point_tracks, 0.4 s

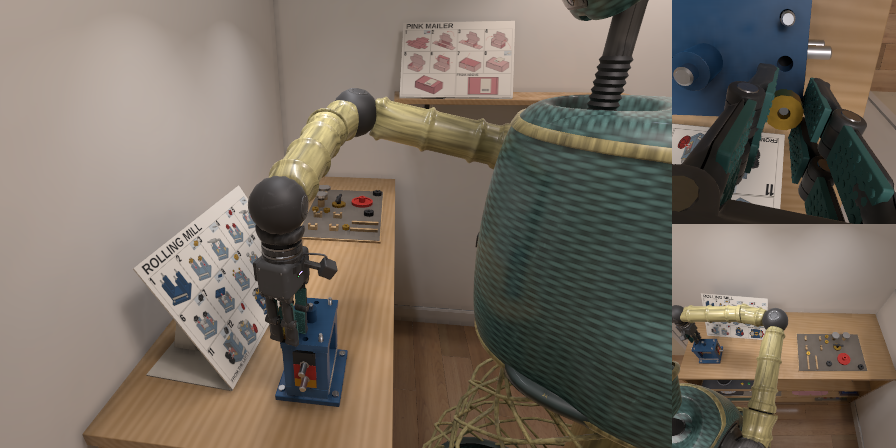R -82 180 674, 1 90 44, -38 41 -83, 21. Base. Camera 624, -1 -90 -44
0: (283.0, 267.8, 0.622)
1: (293.5, 319.2, 0.691)
2: (282.2, 333.9, 0.657)
base: (0.000, 0.000, 0.000)

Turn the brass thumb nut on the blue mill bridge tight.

0: (283.6, 267.7, 0.623)
1: (297.3, 324.1, 0.680)
2: (279.4, 328.5, 0.670)
